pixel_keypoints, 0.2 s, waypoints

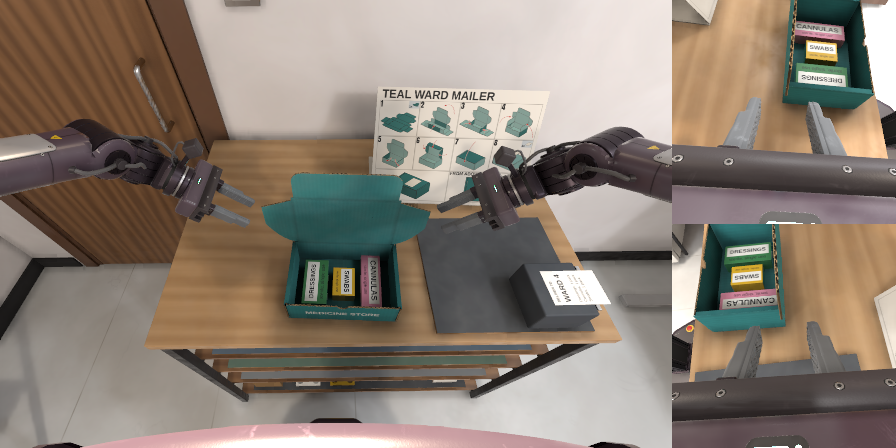R 227 -14 650, -76 37 53, 3 -80 60, 44. L -189 -26 658, 77 41 50, -3 80 -61, 44. Base. Head 0 53. Camera 687, 0 -60 -80

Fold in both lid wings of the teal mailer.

R671453491612508492607472493 L351440492406499493412463493 B500500500 E499499
